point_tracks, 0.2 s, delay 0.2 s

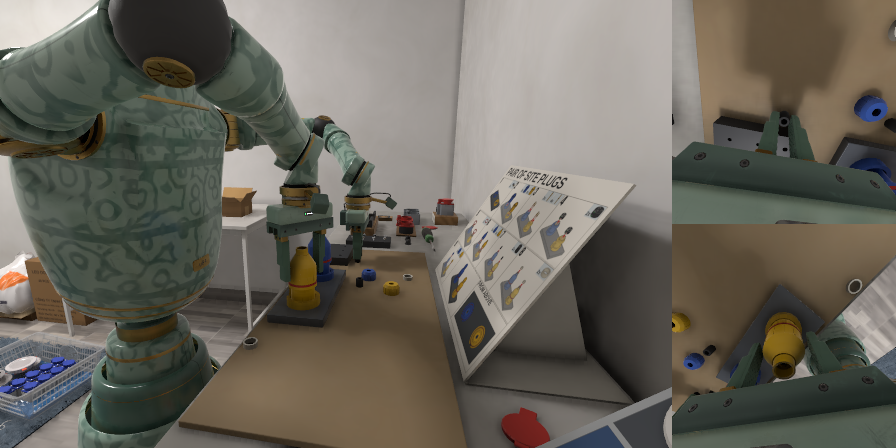R -61 82 602, 0 98 22, -77 14 -62, 61. L 57 77 877, 1 98 22, -19 22 -96, 15. Camera 303, -1 -98 -22
0: (299.4, 202.9, 0.576)
1: (319.1, 263.5, 0.627)
2: (281.8, 273.7, 0.577)
10: (357.0, 207.3, 0.851)
11: (355.9, 254.1, 0.861)
12: (357.5, 250.1, 0.894)

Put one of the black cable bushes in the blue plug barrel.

0: (302.2, 171.9, 0.558)
1: (318.8, 237.3, 0.607)
2: (287.9, 244.5, 0.562)
10: (356.6, 190.6, 0.838)
11: (355.8, 237.6, 0.855)
12: (356.8, 235.6, 0.874)
